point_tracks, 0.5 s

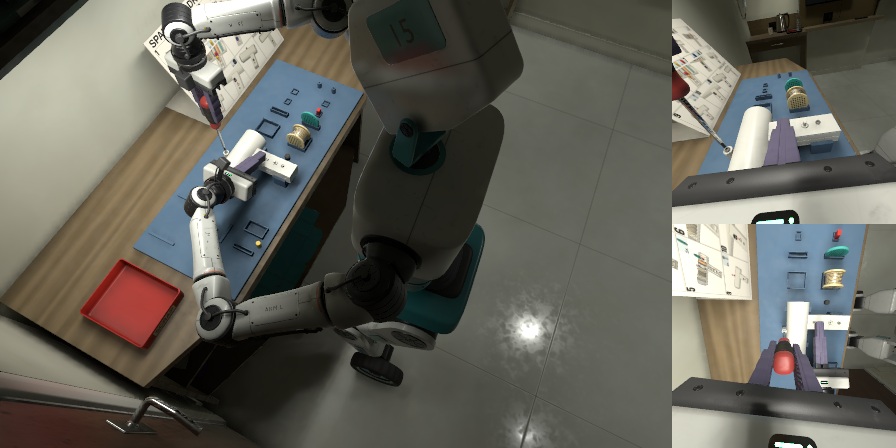R -307 -274 1093, 0 44 90, 83 50 -25, 29. L -206 -183 1209, 41 -52 75, 89 41 -20, 0. Base. Camera 1091, 0 -44 -90
0: (197.4, 76.2, 0.985)
1: (203.4, 107.9, 1.099)
2: (218.4, 116.6, 1.087)
10: (234.1, 175.6, 1.119)
11: (262.6, 157.5, 1.207)
12: (256.4, 154.8, 1.211)
base: (0.000, 0.000, 0.000)

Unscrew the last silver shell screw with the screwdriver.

0: (198.1, 79.7, 0.995)
1: (207.9, 113.8, 1.104)
2: (215.1, 116.2, 1.101)
10: (234.4, 176.1, 1.121)
11: (262.9, 158.4, 1.209)
12: (256.6, 155.6, 1.213)
